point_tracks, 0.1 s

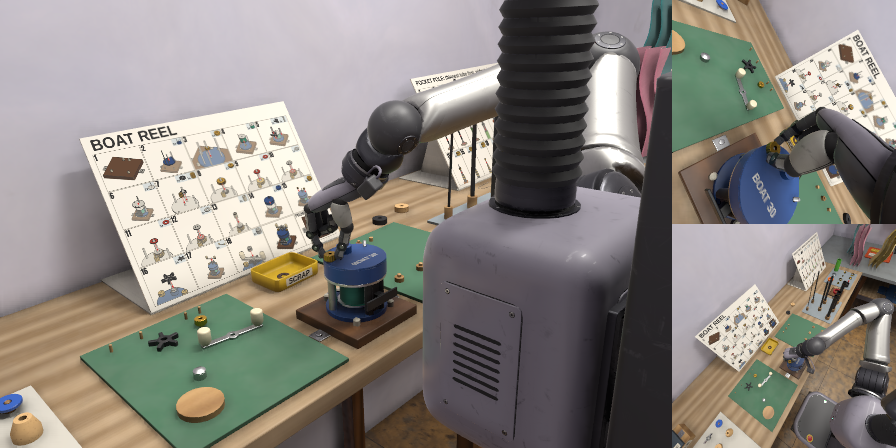R -9 38 814, 5 94 35, -90 -11 42, 5, tips 12 26 104, 15 51 106, 6 38 53, -8 36 47. Base. Camera 429, -5 -94 -35
0: (323.8, 167.9, 0.772)
1: (336.8, 251.0, 0.809)
2: (320.8, 248.7, 0.819)
3: (0.012, 0.026, 0.104)
4: (0.015, 0.051, 0.106)
5: (0.006, 0.038, 0.053)
6: (-0.008, 0.036, 0.047)
base: (0.000, 0.000, 0.000)

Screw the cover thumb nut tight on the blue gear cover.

0: (324.0, 168.3, 0.772)
1: (335.0, 251.2, 0.809)
2: (322.8, 249.1, 0.819)
3: (0.016, 0.041, 0.099)
4: (0.016, 0.035, 0.100)
5: (0.005, 0.038, 0.052)
